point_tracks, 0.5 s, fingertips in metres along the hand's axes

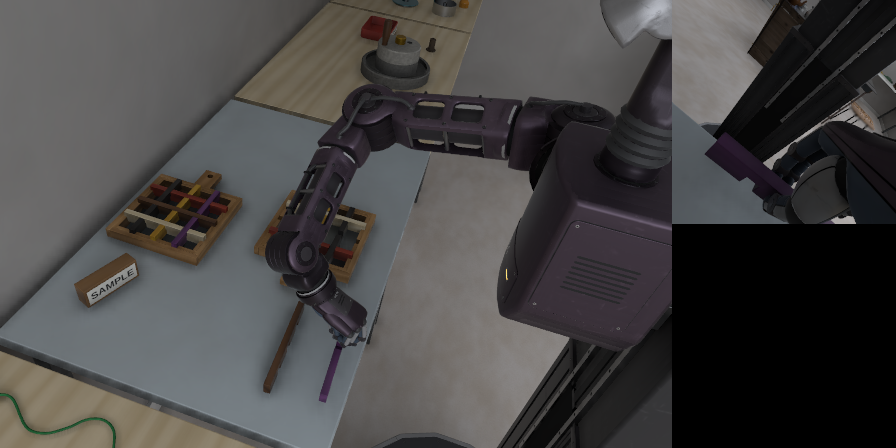R 12 191 906, -10 73 67, 95 28 -16, 7, tips 13 28 104, 20 47 105, 7 48 105, -8 33 50, -17 31 48. Base. Camera 1653, 10 -74 -67
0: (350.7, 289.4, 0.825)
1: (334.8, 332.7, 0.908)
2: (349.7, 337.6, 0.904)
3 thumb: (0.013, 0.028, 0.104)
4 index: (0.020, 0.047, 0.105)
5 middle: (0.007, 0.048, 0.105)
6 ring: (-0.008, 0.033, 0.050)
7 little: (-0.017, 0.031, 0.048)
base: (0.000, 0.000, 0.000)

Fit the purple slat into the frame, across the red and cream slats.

0: (346.4, 272.6, 0.834)
1: (333.2, 317.3, 0.917)
2: (343.0, 322.9, 0.911)
3 thumb: (0.015, 0.046, 0.097)
4 index: (0.018, 0.037, 0.101)
5 middle: (0.005, 0.039, 0.101)
6 ring: (-0.008, 0.034, 0.049)
7 little: (-0.016, 0.031, 0.048)
